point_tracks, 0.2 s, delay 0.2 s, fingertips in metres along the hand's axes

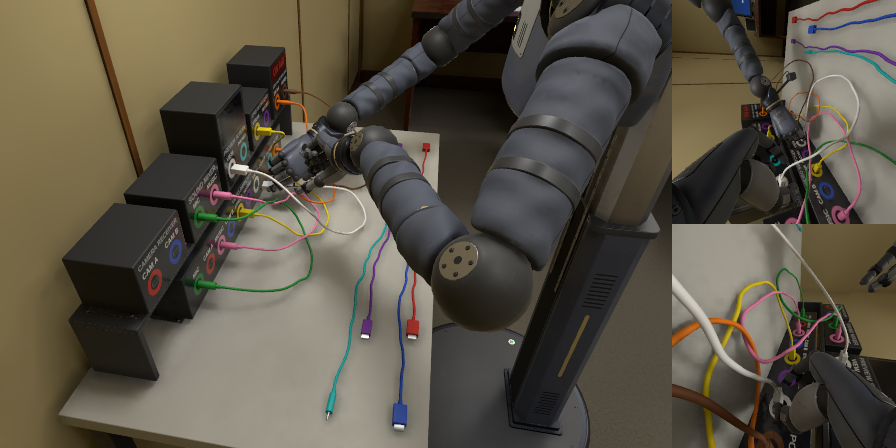R -148 -94 1133, -77 41 49, -21 56 -80, 6, tips 13 32 124, 18 61 126, 7 45 63, -10 43 56, -22 42 51. L -57 -78 904, -74 43 52, -19 61 -77, 18, tips 15 -24 124, 16 -70 126, 6 -44 74, -10 -40 66, -21 -39 59. Base. Camera 673, 0 -79 -61
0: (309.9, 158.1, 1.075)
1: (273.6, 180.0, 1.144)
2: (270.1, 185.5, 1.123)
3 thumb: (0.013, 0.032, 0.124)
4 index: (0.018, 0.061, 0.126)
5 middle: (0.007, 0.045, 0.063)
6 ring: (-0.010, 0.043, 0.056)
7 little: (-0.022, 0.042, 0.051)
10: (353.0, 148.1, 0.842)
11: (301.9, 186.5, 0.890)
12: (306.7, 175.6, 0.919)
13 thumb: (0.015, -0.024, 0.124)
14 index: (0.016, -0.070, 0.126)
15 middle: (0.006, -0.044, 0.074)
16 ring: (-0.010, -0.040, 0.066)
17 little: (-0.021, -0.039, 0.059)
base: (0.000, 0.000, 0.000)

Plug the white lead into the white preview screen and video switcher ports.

0: (306.1, 156.0, 1.073)
1: (270.9, 180.3, 1.142)
2: (267.6, 183.7, 1.125)
3 thumb: (0.020, 0.062, 0.111)
4 index: (0.021, 0.032, 0.112)
5 middle: (0.006, 0.045, 0.064)
6 ring: (-0.010, 0.044, 0.056)
10: (353.1, 148.1, 0.842)
11: (302.0, 186.5, 0.890)
12: (306.8, 175.6, 0.919)
14 index: (0.015, -0.070, 0.126)
